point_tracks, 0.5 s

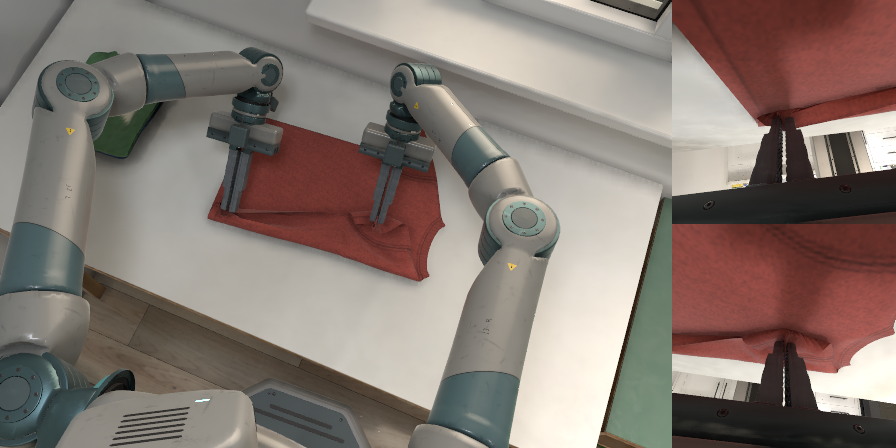R 81 -18 1214, -21 86 47, 95 30 -11, 4. L -203 -39 1225, -24 92 30, 95 29 -11, 5. Base. Camera 1163, 0 -35 -94
0: (393.7, 156.6, 1.157)
1: (371.6, 211.9, 1.215)
2: (383.5, 215.5, 1.213)
10: (242.0, 142.9, 1.189)
11: (235.7, 204.8, 1.224)
12: (223.3, 201.0, 1.227)
base: (0.000, 0.000, 0.000)

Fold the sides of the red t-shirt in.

0: (391.7, 160.2, 1.159)
1: (369.3, 219.0, 1.200)
2: (379.6, 222.1, 1.198)
10: (243.5, 143.6, 1.203)
11: (234.0, 206.5, 1.216)
12: (220.8, 202.5, 1.219)
base: (0.000, 0.000, 0.001)
